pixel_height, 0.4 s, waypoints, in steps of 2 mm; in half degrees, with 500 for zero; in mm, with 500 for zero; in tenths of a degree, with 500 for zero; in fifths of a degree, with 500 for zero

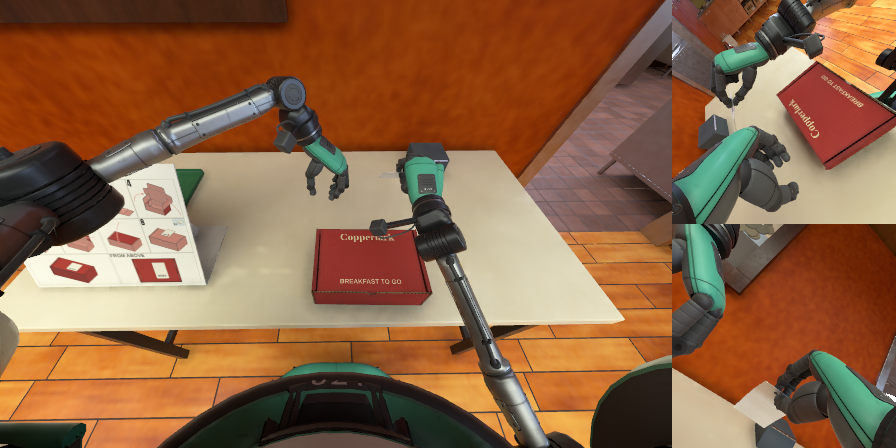R 160 346 429, 0 58 82, -1 -82 58, 0, tips 15 41 124, 23 53 125, 7 52 125, -10 42 56, -22 42 51. L -31 376 391, -23 97 0, -97 -23 3, 30, tips 15 -24 125, 21 -69 125, 4 -69 125, -13 -70 122, -27 -72 109. Base. Head 0 48. Camera 1350, 0 79 62, 100 0 0

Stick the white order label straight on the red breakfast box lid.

R379190504500500500500t499505498i499498499m500497499r500501500l500500500 L322191487500500500501t500500499i500500500m500500500r500499500l500500500
